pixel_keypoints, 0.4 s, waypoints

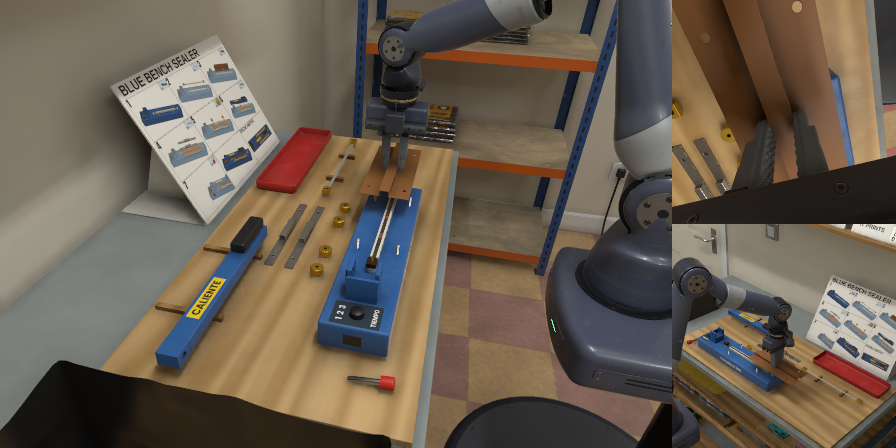R 112 -118 984, -2 84 54, 97 14 -19, 18. Base. Camera 1408, 2 -84 -54

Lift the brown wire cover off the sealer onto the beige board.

R564300616553380608567382610 B500500500
